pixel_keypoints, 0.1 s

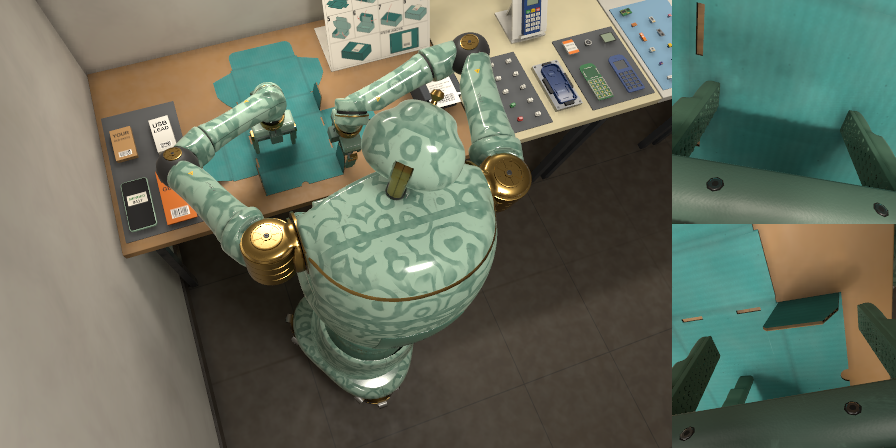R 17 -215 1319, -9 20 98, 30 94 -16, 108. L -174 -229 1399, -5 35 93, 95 -28 15, 94. Base. Camera 2046, 4 -36 -93

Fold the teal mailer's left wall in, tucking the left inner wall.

R509364523498357521512420522 L436348507459374507417390506 B500500500
